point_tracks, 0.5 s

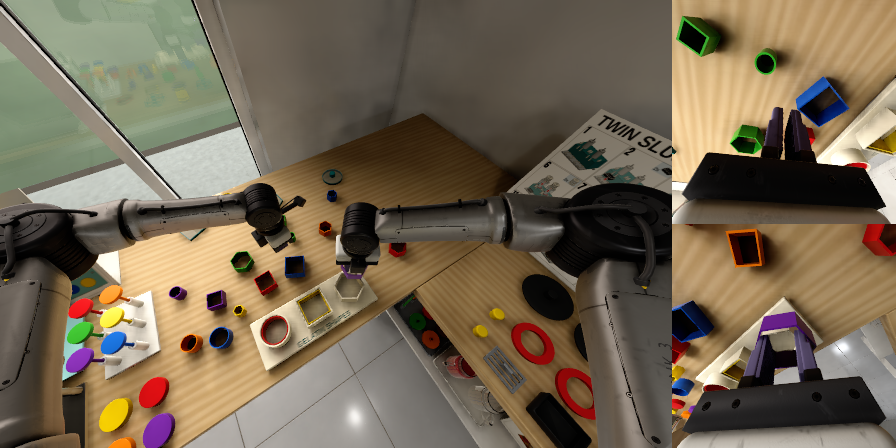R 48 100 570, 0 53 85, 100 1 -1, 27. L -158 56 624, 0 54 84, 64 65 -42, 7. Base. Camera 630, 0 -54 -84
0: (357.7, 240.0, 0.469)
1: (344.5, 262.0, 0.571)
2: (363.0, 262.3, 0.570)
10: (267.3, 218.9, 0.523)
11: (280.9, 246.4, 0.618)
12: (275.7, 239.6, 0.629)
base: (0.000, 0.000, 0.000)

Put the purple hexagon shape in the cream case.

0: (352.1, 259.7, 0.458)
1: (338.9, 279.3, 0.558)
2: (359.1, 279.1, 0.559)
10: (234.7, 189.9, 0.571)
11: (252.2, 219.5, 0.667)
12: (247.2, 213.7, 0.678)
